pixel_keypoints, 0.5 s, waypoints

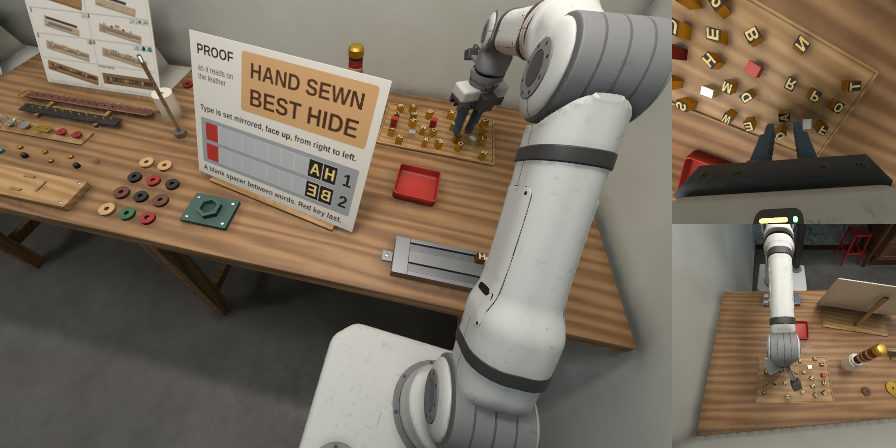R 329 -247 754, 0 57 83, 97 -20 14, 26. Base. Camera 541, 0 -56 -83

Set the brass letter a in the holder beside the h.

R644292511616359510632355510 B500500500
